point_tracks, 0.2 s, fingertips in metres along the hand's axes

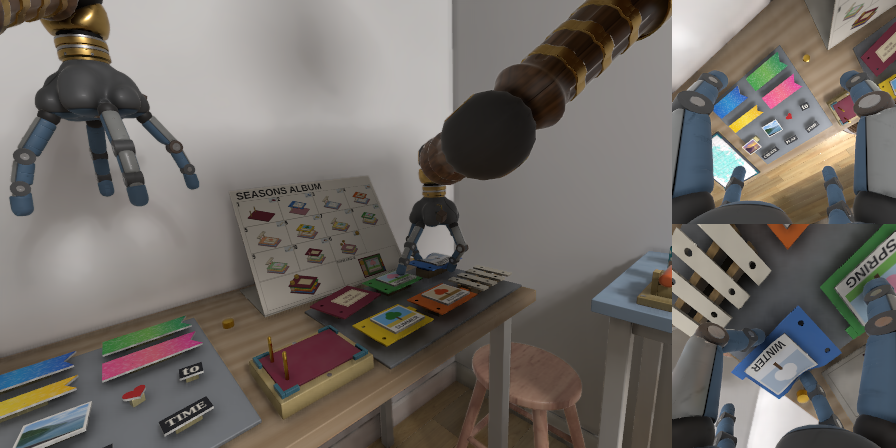R 269 103 853, 6 98 17, -59 -11 80, 79, tips 0 -50 179, 133 0 167, 0 49 179, -135 0 166. L -336 -52 485, 8 96 25, 71 -23 67, 195, tips 0 110 179, 110 0 179, 0 -110 179, -110 0 179. Base. Camera 1125, -8 -98 -19
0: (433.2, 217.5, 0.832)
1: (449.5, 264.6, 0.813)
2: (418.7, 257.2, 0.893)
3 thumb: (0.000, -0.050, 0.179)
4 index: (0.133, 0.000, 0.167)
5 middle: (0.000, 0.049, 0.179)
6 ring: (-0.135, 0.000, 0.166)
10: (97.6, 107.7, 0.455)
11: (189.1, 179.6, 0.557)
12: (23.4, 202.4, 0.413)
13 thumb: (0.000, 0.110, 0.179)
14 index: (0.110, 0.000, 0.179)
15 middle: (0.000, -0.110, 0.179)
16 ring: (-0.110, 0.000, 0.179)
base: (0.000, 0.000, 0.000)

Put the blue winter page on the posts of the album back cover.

0: (433.2, 217.5, 0.832)
1: (446.8, 263.9, 0.820)
2: (421.0, 257.8, 0.886)
3 thumb: (0.000, -0.048, 0.178)
4 index: (0.132, 0.000, 0.168)
5 middle: (0.000, 0.045, 0.178)
6 ring: (-0.132, 0.000, 0.168)
10: (97.5, 107.7, 0.455)
11: (189.1, 179.6, 0.557)
12: (23.3, 202.4, 0.413)
